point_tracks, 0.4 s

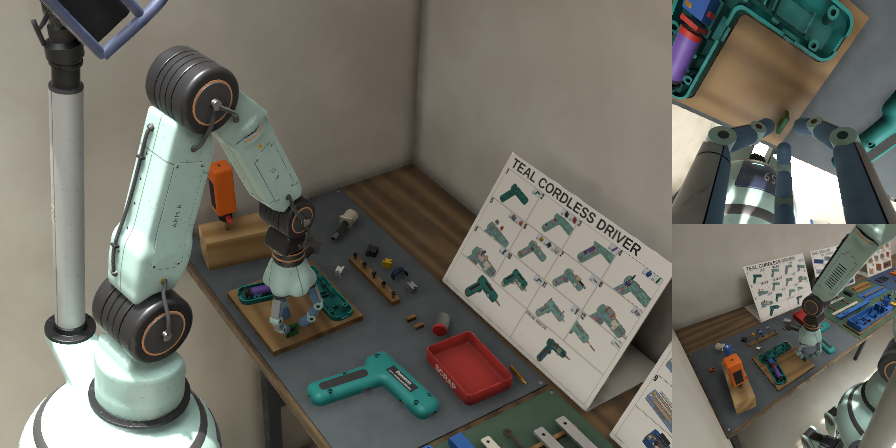R -83 179 1787, 0 80 60, 51 52 -69, 26, tips 0 -21 147, 18 11 147, -18 11 146. Base. Camera 1263, 0 -80 -59
0: (288.5, 269.3, 1.714)
1: (284.5, 311.6, 1.802)
2: (296.4, 326.1, 1.771)
3: (0.000, -0.021, 0.147)
4: (0.018, 0.011, 0.147)
5: (-0.018, 0.011, 0.146)
base: (0.000, 0.000, 0.000)

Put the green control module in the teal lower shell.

0: (289.1, 275.4, 1.724)
1: (285.2, 317.1, 1.812)
2: (297.1, 331.7, 1.780)
4: (0.019, 0.011, 0.147)
5: (-0.018, 0.011, 0.147)
